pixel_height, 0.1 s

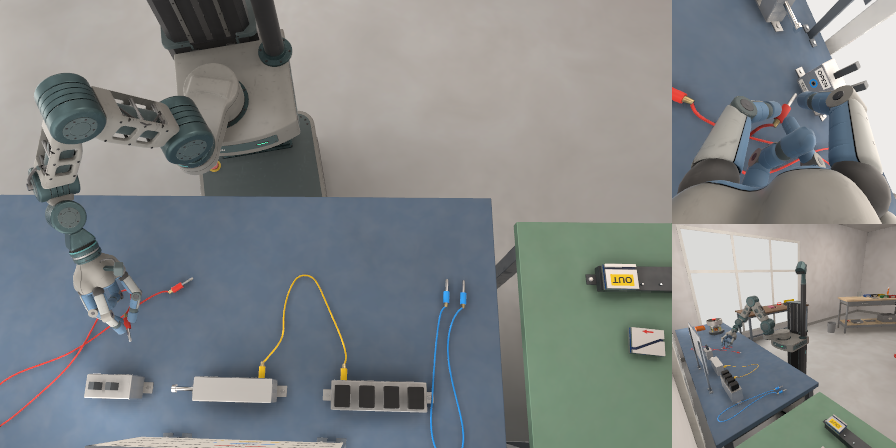R -540 1229 175, 28 63 -73, -93 1 -36, 8, tips 0 -18 158, 37 0 158, 0 9 156, 24 0 99. Base. Camera 1292, -5 95 30, 100 5 0

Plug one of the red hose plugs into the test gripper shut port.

R114320064500518501492t500502500i500500500m500495497r500500501
